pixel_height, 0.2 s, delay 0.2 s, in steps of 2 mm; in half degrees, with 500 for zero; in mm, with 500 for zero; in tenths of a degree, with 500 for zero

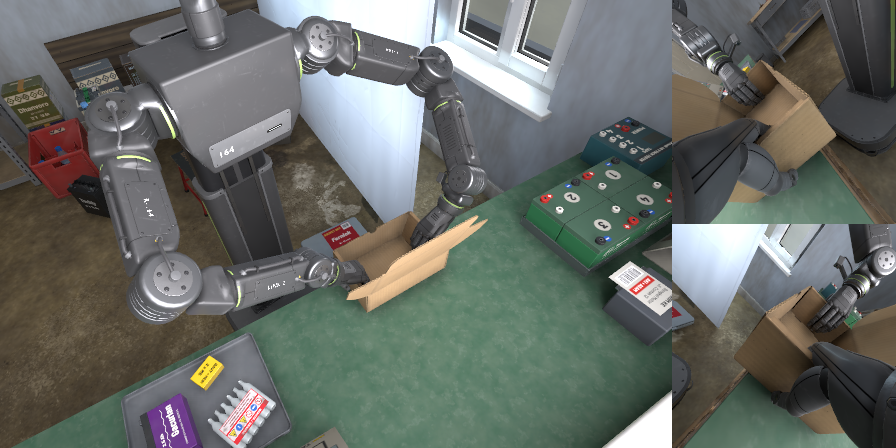R -27 842 525, 1 100 -1, 85 0 53, 5, tips 13 32 104, 17 49 104, 3 50 104, -10 51 101, -23 50 91. L 177 828 643, 5 100 2, 86 -5 50, 34, tips 13 -29 103, 18 -75 105, 3 -76 105, -11 -74 102, -23 -71 91. Base. Camera 1616, -6 75 65, 100 8 0

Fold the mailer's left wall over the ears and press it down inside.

R349287382501500501495t501512496i500494498m500499499l500501500 L426240393504500494466t504468481i499527496m500516498r500509499l500503501 B500500500
